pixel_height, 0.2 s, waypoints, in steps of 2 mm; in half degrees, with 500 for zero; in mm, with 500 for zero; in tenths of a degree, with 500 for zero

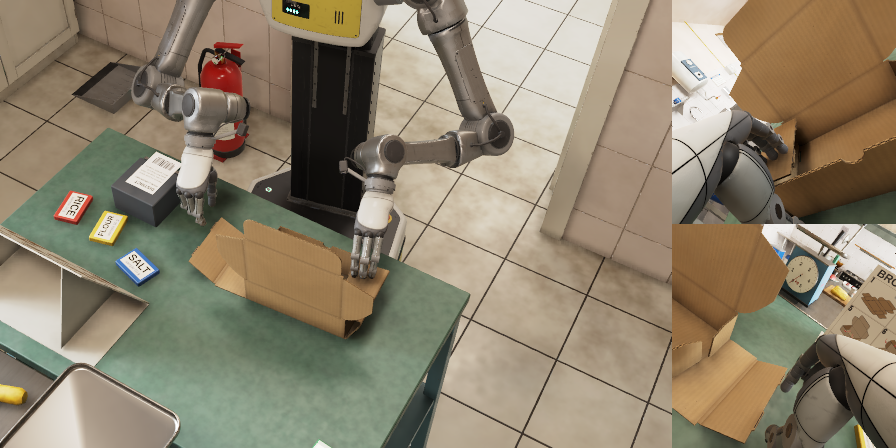R -213 1448 1285, 12 99 -4, -30 -1 -95, 27, tips 14 20 133, 17 79 135, 7 47 79, -11 43 70. L 124 1469 1180, -5 95 -32, 15 33 93, 80, tips 11 -3 134, 25 -99 135, 7 -100 135, -11 -99 131. Base. Camera 2362, 4 75 66, 100 -5 0

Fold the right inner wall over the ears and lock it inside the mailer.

R199224427501513499505t500496500i500505500m500499501r500500501 L361262438507500500484t500500500i500500500m500528498r500500500 B500500500
